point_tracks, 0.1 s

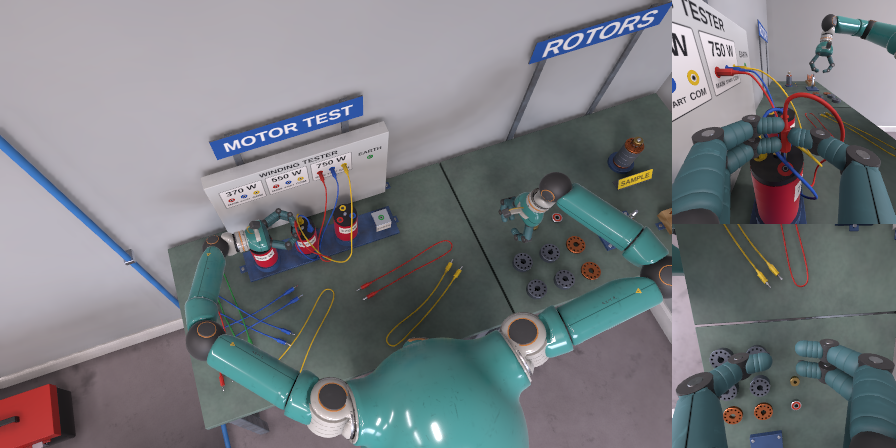R 479 5 1471, -17 39 90, -31 -89 33, 22, tips 0 -20 129, 12 19 130, -12 19 131. L -107 3 1499, 95 -27 16, 32 87 -38, 4, tips 0 12 130, 12 -8 130, -12 -9 131. Base. Camera 1548, -5 -43 -90
0: (530.3, 206.6, 1.362)
1: (511.9, 231.7, 1.464)
2: (505.5, 218.1, 1.478)
3: (0.000, -0.020, 0.129)
4: (0.012, 0.019, 0.130)
5: (-0.012, 0.019, 0.131)
10: (255.2, 235.9, 1.479)
11: (298.0, 227.8, 1.495)
12: (295.5, 220.5, 1.503)
13: (0.000, 0.012, 0.130)
14: (0.012, -0.008, 0.130)
15: (-0.012, -0.009, 0.131)
base: (0.000, 0.000, 0.000)

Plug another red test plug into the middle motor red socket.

5: (-0.012, 0.019, 0.130)
10: (255.5, 236.5, 1.483)
11: (298.0, 227.8, 1.499)
12: (295.9, 221.6, 1.506)
13: (0.000, -0.003, 0.120)
14: (0.012, 0.003, 0.123)
15: (-0.012, 0.005, 0.123)
